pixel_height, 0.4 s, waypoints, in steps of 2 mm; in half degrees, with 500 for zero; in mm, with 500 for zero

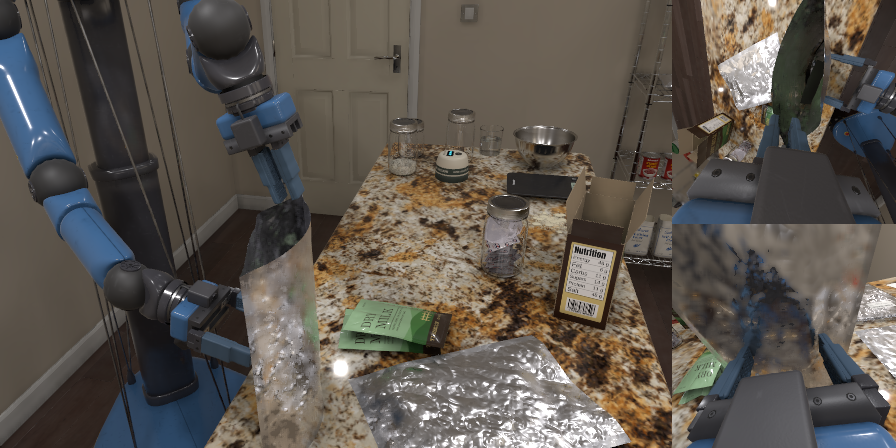R -129 518 672, 93 21 -30, -31 0 -95, 94. L -77 304 709, 31 95 -8, -91 32 26, 17. Camera 1601, -1 45 89, 100 3 0

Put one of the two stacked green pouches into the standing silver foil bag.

R259332542 L287162661487501488504
